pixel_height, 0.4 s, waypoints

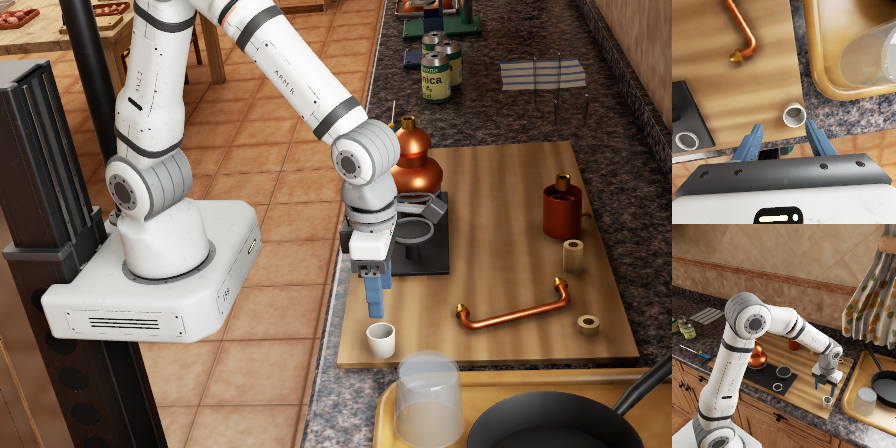R -13 685 984, 0 100 1, -21 1 -98, 60. Camera 784, -6 50 87, 99 11 0

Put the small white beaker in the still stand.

R379314077499500500500
